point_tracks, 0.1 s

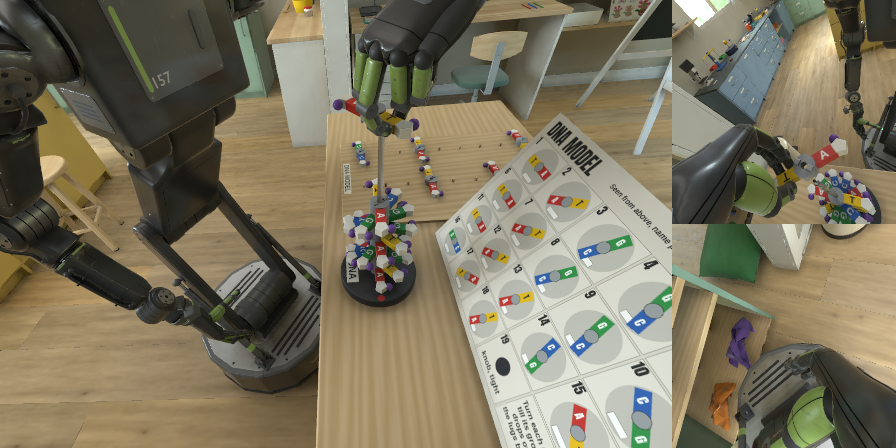R -266 250 856, 58 -19 79, 18 98 11, 96, tips 15 -12 123, 21 106 124, 4 106 125, -13 107 122, -28 104 102. L 60 -119 338, 3 65 76, 81 -47 36, 11, tips 14 -35 123, 24 -61 125, 6 -61 124, -10 -43 56, -22 -41 51. Base. Camera 1307, -8 -70 -71
0: (200.1, 332.7, 0.761)
1: (235.4, 292.5, 0.850)
2: (244.3, 331.8, 0.862)
3: (0.015, -0.012, 0.123)
4: (0.021, 0.106, 0.124)
5: (0.004, 0.106, 0.125)
6: (-0.013, 0.107, 0.122)
7: (-0.028, 0.104, 0.102)
10: (404.5, -20.6, 0.246)
11: (399.5, 110.9, 0.343)
12: (378.8, 120.5, 0.332)
13: (0.014, -0.035, 0.123)
14: (0.024, -0.061, 0.125)
15: (0.006, -0.061, 0.124)
16: (-0.010, -0.043, 0.056)
17: (-0.022, -0.041, 0.051)
base: (0.000, 0.000, 0.000)

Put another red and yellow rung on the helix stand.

0: (200.2, 332.7, 0.760)
1: (235.5, 292.5, 0.850)
2: (244.4, 331.8, 0.862)
10: (404.2, -17.3, 0.241)
11: (396.1, 117.1, 0.336)
12: (382.5, 123.6, 0.329)
13: (0.016, -0.052, 0.117)
14: (0.023, -0.052, 0.122)
15: (0.005, -0.053, 0.121)
16: (-0.011, -0.043, 0.055)
17: (-0.021, -0.041, 0.052)
